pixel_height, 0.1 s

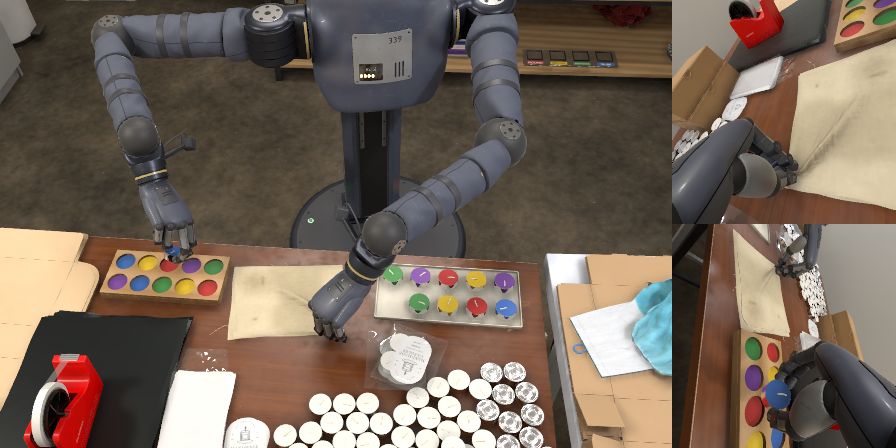R -364 964 785, -24 92 -30, 73 -3 -69, 31, tips 14 24 124, 24 71 126, 6 69 125, -10 41 60, -21 41 55. L -61 1015 640, 0 100 0, 83 0 56, 0, tips 15 -40 125, 24 -51 126, 4 -49 125, -12 -47 122, -28 -49 110. Base. Camera 1032, -4 76 65, 100 5 0

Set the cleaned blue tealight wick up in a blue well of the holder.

R148248066514503486485t501508498i499495499m500498499r500501498l500500498 L332324016t502480492i496512496m500504498r500500500l500499500 B500500500
